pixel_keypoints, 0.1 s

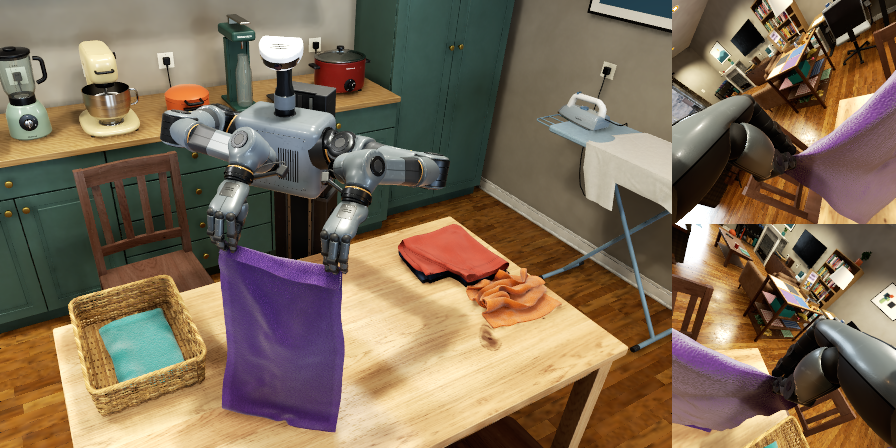R -227 44 1214, -9 93 36, -30 32 -90, 0, tips 16 35 124, 24 51 125, 6 53 125, -13 47 121. L -9 86 1169, -10 93 35, 36 -29 89, 0, tips 16 -35 124, 24 -49 125, 6 -52 126, -13 -47 121. Base. Camera 1915, 3 -85 -53

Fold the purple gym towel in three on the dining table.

R402453525403526524400529529t506535483i498479489m500488494r500500500 L504481526500555527496560527t505465483i498521490m500513493r499499500
